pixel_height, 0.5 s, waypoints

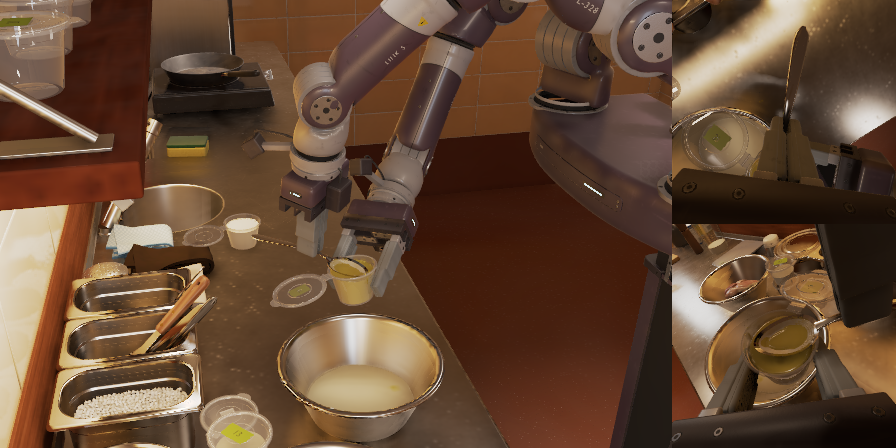R 27 533 868, -36 49 -80, -88 11 47, 56. L -37 486 892, -9 98 17, 50 -10 86, 5. Camera 676, 0 46 89, 100 0 0

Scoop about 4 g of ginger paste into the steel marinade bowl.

R356280144500500500492 L309242190500500500495
